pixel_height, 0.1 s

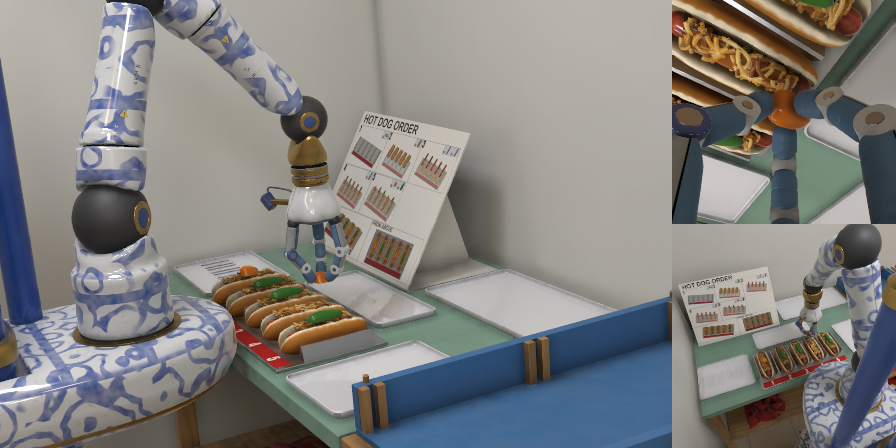R -72 511 1716, 1 100 0, 89 -1 45, 17, tips 0 -16 147, 15 8 147, -14 9 147. Base. Camera 609, -2 24 97, 100 9 0

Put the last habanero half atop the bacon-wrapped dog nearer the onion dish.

R300274101499493501485t500505498i491496496m507496497 B500500500
